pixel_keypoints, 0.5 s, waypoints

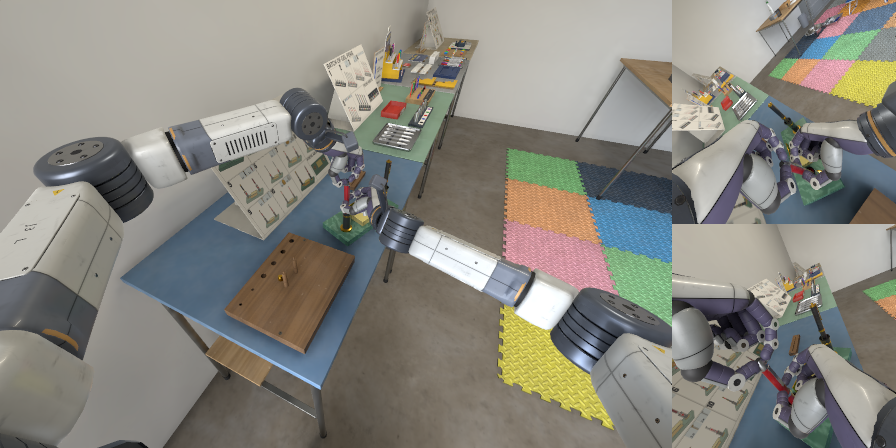R 24 -61 716, -77 0 63, 51 -59 62, 2, tips 16 33 107, 19 55 109, 6 45 63, -10 43 56, -22 42 51. L 27 -100 672, 1 73 68, -71 49 -51, 1, tips 18 -34 106, 19 -56 108, 7 -44 64, -10 -41 57, -22 -41 52. Head 12 44. Camera 1347, 0 -72 -69

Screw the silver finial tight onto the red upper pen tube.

R548460499507467503509462496t498509495i504482485m500499500r500500500l500500500 L512369501508438510514437492t501489493i502514491m500500499r500498499l500500500
